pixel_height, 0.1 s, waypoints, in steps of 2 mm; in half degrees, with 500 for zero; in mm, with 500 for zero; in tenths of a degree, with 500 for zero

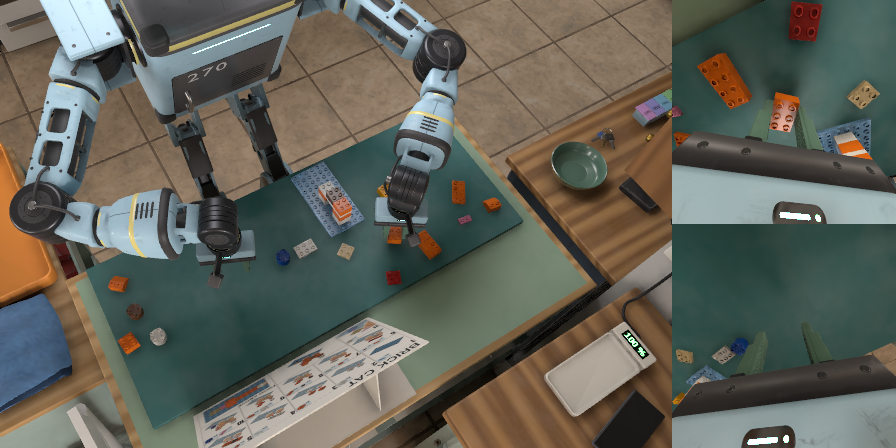R -170 1121 483, 1 100 1, -99 1 -13, 48. L 189 1169 597, 1 100 1, -100 1 3, 30. Base. Camera 2019, 4 88 47, 100 -4 0

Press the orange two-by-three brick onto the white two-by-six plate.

R232266449501498500500 L391220445500500500488 B499500500
